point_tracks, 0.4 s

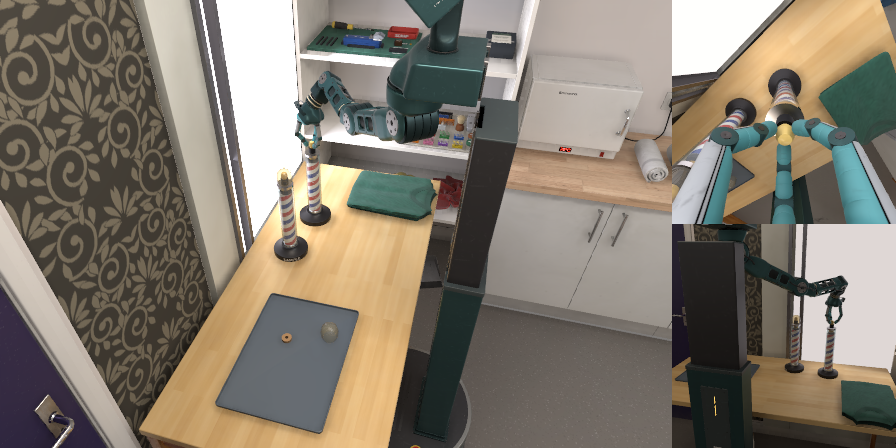R -92 -305 1801, 0 77 64, 100 -7 8, 22, tips 0 -18 152, 17 10 152, -17 10 152. Base. Camera 1271, -1 -77 -64
0: (309.4, 112.3, 1.724)
1: (305.1, 141.9, 1.800)
2: (316.2, 141.3, 1.803)
3: (0.000, -0.018, 0.152)
4: (0.017, 0.010, 0.152)
5: (-0.017, 0.010, 0.152)
base: (0.000, 0.000, 0.000)

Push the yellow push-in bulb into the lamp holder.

0: (310.8, 112.1, 1.716)
1: (303.4, 142.5, 1.789)
2: (320.9, 141.3, 1.794)
3: (0.000, -0.032, 0.152)
4: (0.029, 0.016, 0.153)
5: (-0.029, 0.017, 0.152)
